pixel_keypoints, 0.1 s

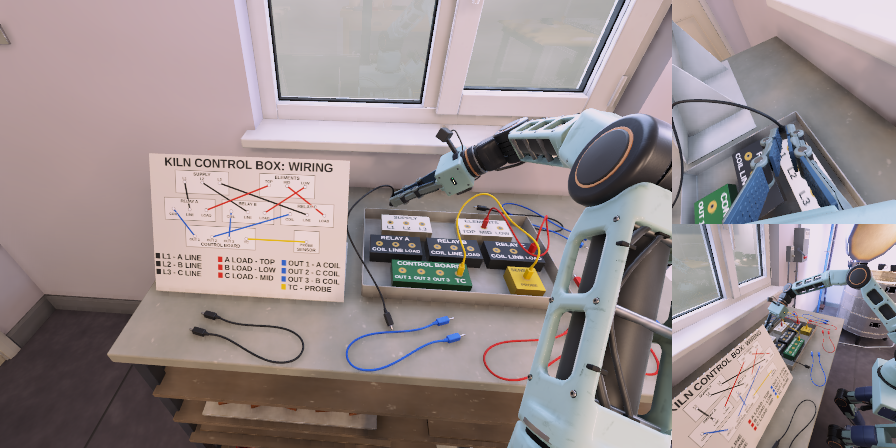R 158 -66 817, -69 34 64, 37 -60 71, 11. Base. Camera 588, 0 -77 -63

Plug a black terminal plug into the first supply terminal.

R602444525560476528562469519 B500500500
